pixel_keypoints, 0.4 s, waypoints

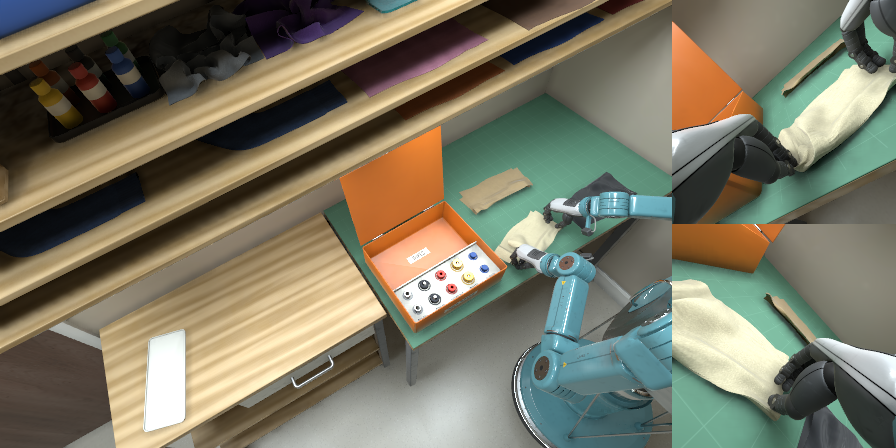R 731 -5 1267, 15 53 83, -60 -62 50, 16, tips 15 31 124, 21 62 125, 4 62 125. L 587 130 1193, 10 47 87, 62 66 -43, 0, tips 13 -44 124, 21 -49 125, 5 -48 125. Base. Camera 1178, -16 -54 -83

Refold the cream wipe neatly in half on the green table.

R728466501718500503711493499t501500500i500500500m500500500 L696537500686564499680557499t505478490i498517492m500507497 B500500500
